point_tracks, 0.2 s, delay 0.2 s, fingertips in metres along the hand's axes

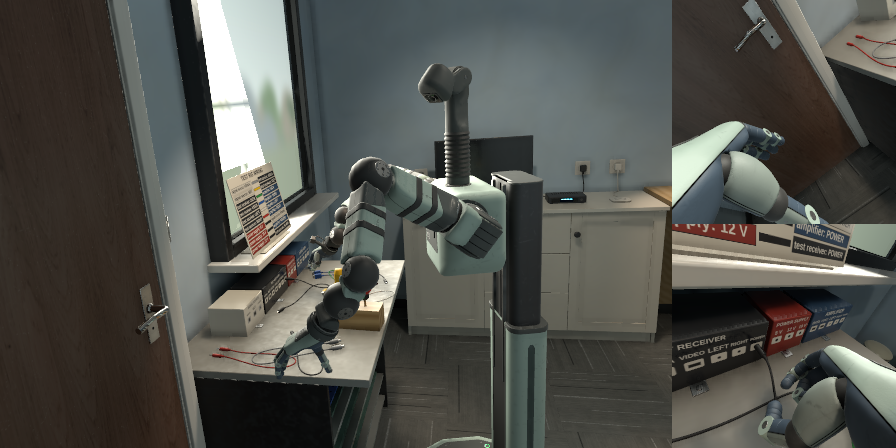R -100 177 1884, -43 90 5, -27 -18 95, 9, tips 15 24 91, 14 55 92, 5 36 62, -8 33 56. L -65 304 1037, 10 91 41, 99 -4 -17, 81, tips 13 10 103, 18 -89 104, 3 -90 105, -11 -90 102. Base. Camera 739, -8 -96 -25
0: (322.3, 241.2, 1.878)
1: (309.7, 270.4, 1.870)
2: (308.0, 268.4, 1.897)
3 thumb: (0.015, 0.024, 0.091)
4 index: (0.014, 0.055, 0.092)
5 middle: (0.005, 0.036, 0.062)
6 ring: (-0.008, 0.033, 0.056)
10: (296.3, 320.4, 0.988)
11: (327.6, 367.8, 1.028)
12: (281.0, 367.3, 1.045)
13 thumb: (0.013, 0.010, 0.103)
14 index: (0.018, -0.089, 0.104)
15 middle: (0.003, -0.090, 0.105)
16 ring: (-0.011, -0.090, 0.102)
base: (0.000, 0.000, 0.000)

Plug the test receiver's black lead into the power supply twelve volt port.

0: (304.4, 251.1, 1.850)
1: (298.7, 282.9, 1.822)
2: (293.3, 281.6, 1.841)
3 thumb: (0.014, 0.024, 0.091)
5 middle: (0.005, 0.037, 0.063)
6 ring: (-0.009, 0.034, 0.056)
10: (295.9, 320.6, 0.988)
11: (327.3, 367.9, 1.029)
12: (280.7, 367.5, 1.045)
